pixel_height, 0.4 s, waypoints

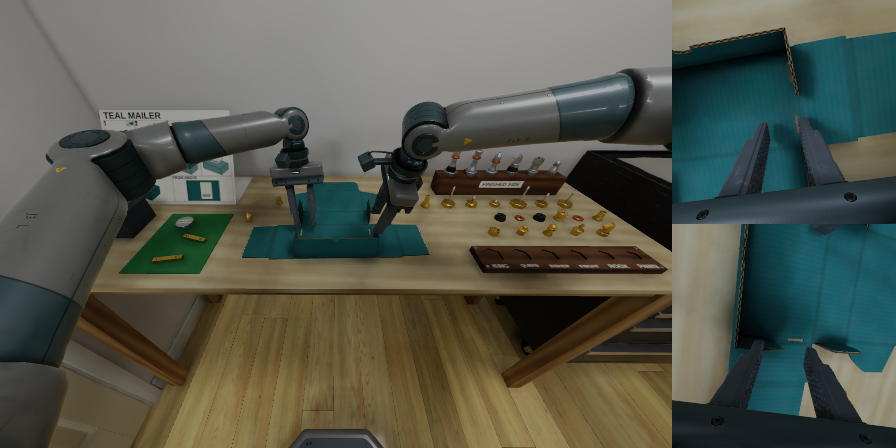R 108 368 451, -14 95 28, 0 -28 96, 50. L -88 412 496, 7 98 -20, -100 7 -2, 36. Base. Head 0 40. Camera 452, 0 65 76, 100 0 0

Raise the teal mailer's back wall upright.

R377220077501500500499 L301213029480501508500 B500500500 E500500
